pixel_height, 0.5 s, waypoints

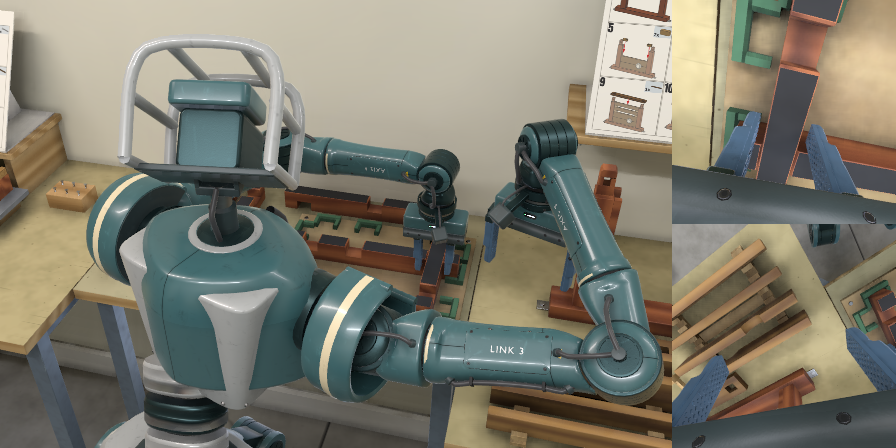R 269 714 876, 0 100 0, -81 0 58, 110. L 164 902 1116, 1 100 1, -96 0 28, 44. Base. Camera 948, -1 58 81, 100 2 0

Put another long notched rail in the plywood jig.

R526266234 L412248073500500500500 B500500500
